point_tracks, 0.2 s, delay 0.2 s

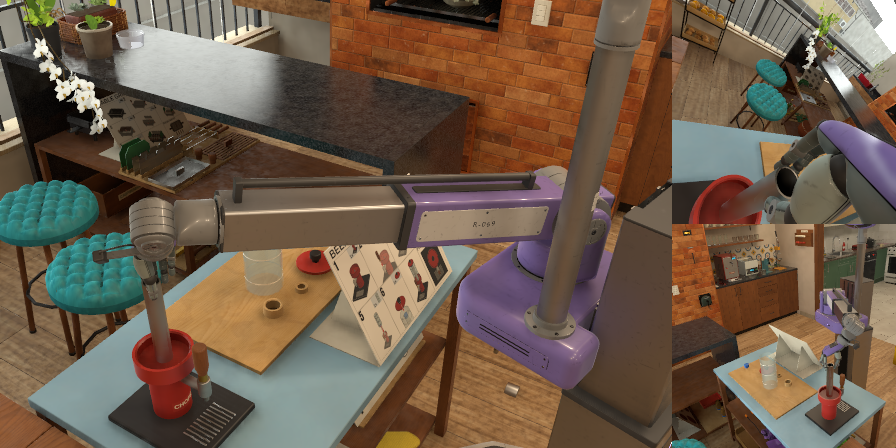R -341 115 1224, -1 84 54, -35 -51 78, 27, tips 14 26 122, 22 67 123, 4 68 123, -13 62 120, -28 64 108. Base. Camera 1096, 1 -84 -54
0: (140.2, 230.9, 1.159)
1: (151.3, 292.7, 1.206)
2: (147.9, 277.9, 1.242)
3: (0.014, 0.026, 0.122)
4: (0.022, 0.067, 0.123)
5: (0.004, 0.068, 0.123)
6: (-0.013, 0.062, 0.120)
7: (-0.028, 0.064, 0.108)
base: (0.000, 0.000, 0.000)

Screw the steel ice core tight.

0: (139.3, 230.9, 1.159)
1: (150.3, 292.8, 1.205)
2: (148.0, 277.8, 1.243)
3: (0.013, 0.025, 0.122)
4: (0.022, 0.068, 0.123)
5: (0.004, 0.068, 0.122)
6: (-0.013, 0.063, 0.120)
